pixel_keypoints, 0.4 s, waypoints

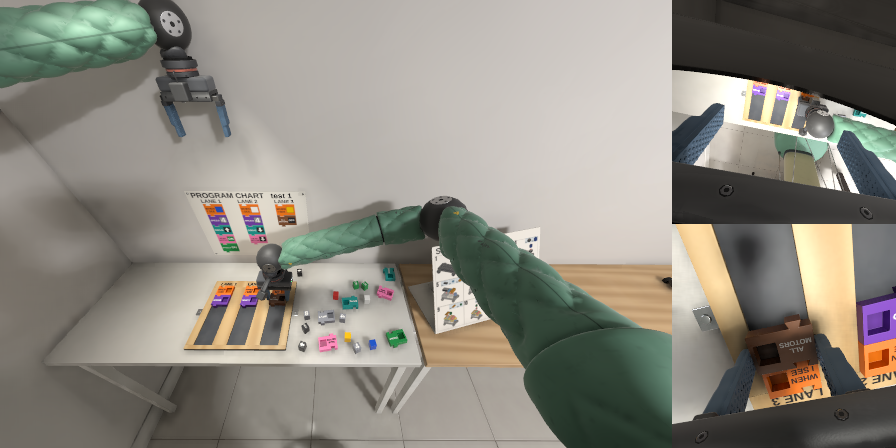R -211 265 817, -7 77 63, -100 -5 -4, 57. L -345 -242 585, 0 78 63, 100 0 0, 110. Camera 759, 0 -77 -63

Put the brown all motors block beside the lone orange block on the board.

R436579509451608507433609510 L349279500
